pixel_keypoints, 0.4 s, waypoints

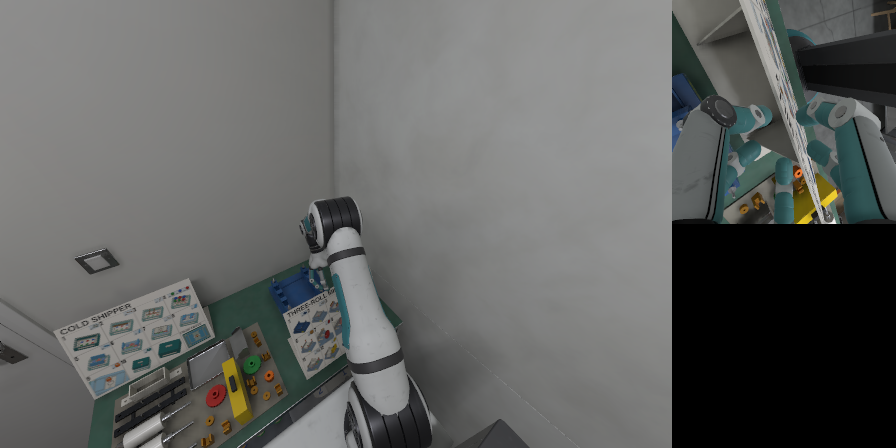R -31 247 926, 27 94 19, -64 33 -69, 47, tips 0 -32 146, 30 -10 146, 18 25 146, -18 25 146, -30 -10 146. Base. Camera 1033, 0 -80 -60

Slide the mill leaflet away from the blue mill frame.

R485558506498592501489602511t500506500i493502500m496494500r504494500l507502500 B500500500
